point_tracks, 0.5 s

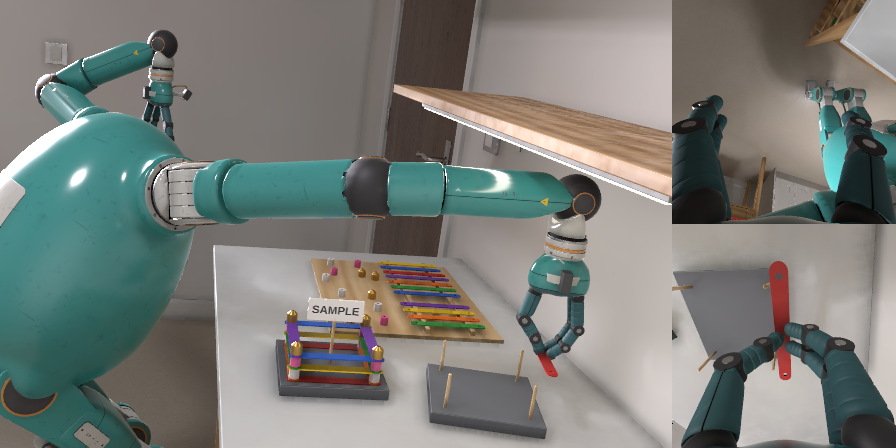R 325 188 1125, -11 96 25, 99 13 -4, 0, tips 0 -9 145, 12 9 147, -12 9 147. L -446 -210 1822, -11 96 24, 57 26 -78, 126, tips 0 75 145, 12 -74 147, -12 -74 147. Base. Camera 537, 11 -96 -25
0: (559.3, 271.0, 1.095)
1: (537.8, 343.2, 1.126)
2: (550.9, 344.9, 1.125)
3: (0.000, -0.009, 0.145)
4: (0.012, 0.009, 0.147)
5: (-0.012, 0.009, 0.147)
10: (159.6, 91.0, 1.793)
11: (168.6, 144.2, 1.765)
12: (146.7, 134.5, 1.879)
13: (0.000, 0.075, 0.145)
14: (0.012, -0.074, 0.147)
15: (-0.012, -0.074, 0.147)
base: (0.000, 0.000, 0.000)

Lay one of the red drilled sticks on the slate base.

0: (562.5, 272.7, 1.088)
1: (541.1, 345.3, 1.118)
2: (554.2, 347.3, 1.117)
3: (0.000, 0.005, 0.139)
4: (0.012, -0.003, 0.141)
5: (-0.012, -0.003, 0.141)
10: (159.6, 91.0, 1.793)
11: (168.6, 144.2, 1.765)
12: (146.6, 134.5, 1.879)
